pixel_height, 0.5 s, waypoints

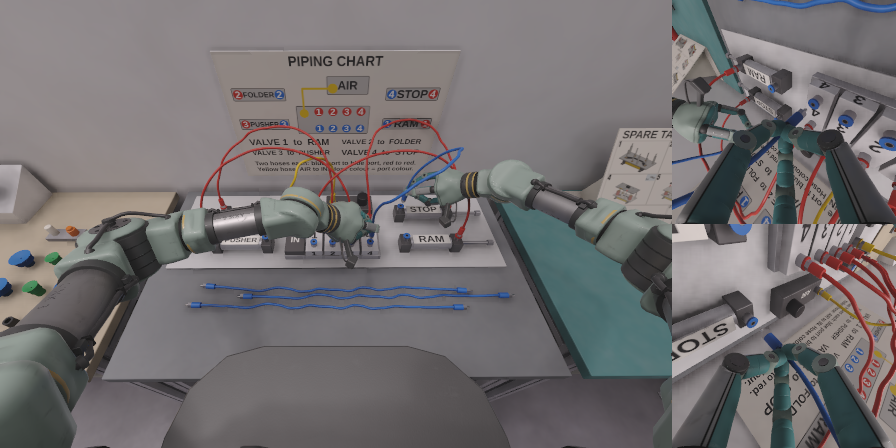R 201 535 561, -67 56 49, -48 -83 30, 0, tips 0 -4 143, 8 1 147, -7 1 148. L 82 535 433, 63 66 40, -52 75 -42, 0, tips 0 4 143, 7 -1 148, -7 -2 147. Base. Head 0 50. Camera 671, 0 77 64, 100 0 0

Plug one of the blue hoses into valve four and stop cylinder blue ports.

R409189136500500500541t500520486i463483465m538482464 L369226137500500500541t500479485i462519464m536518466
